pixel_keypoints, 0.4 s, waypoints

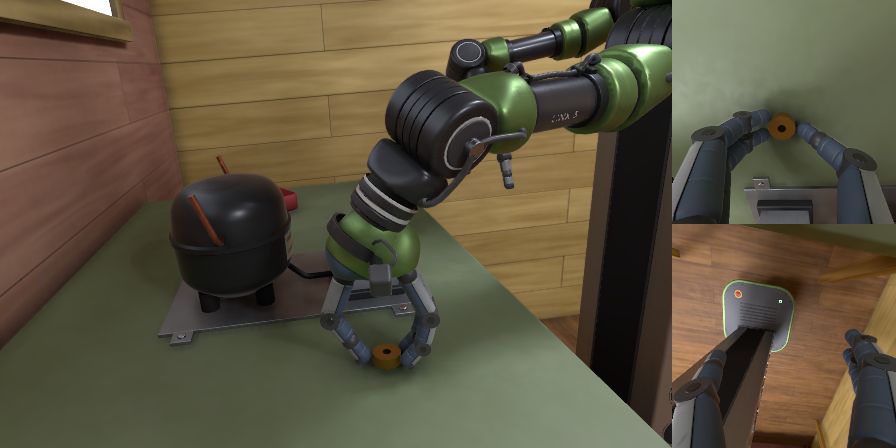R 313 -104 982, 8 94 32, -37 -28 89, 126, tips 0 -75 146, 12 74 147, -12 74 147. L 50 130 486, 13 94 32, -99 10 11, 30, tips 0 24 145, 12 -24 147, -12 -23 147. Base. Camera 1154, -8 -94 -32

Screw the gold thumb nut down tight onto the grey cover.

R648339500670435500625416500 L535525500534685497560682503t500492500i500508500m500510500 B500500500
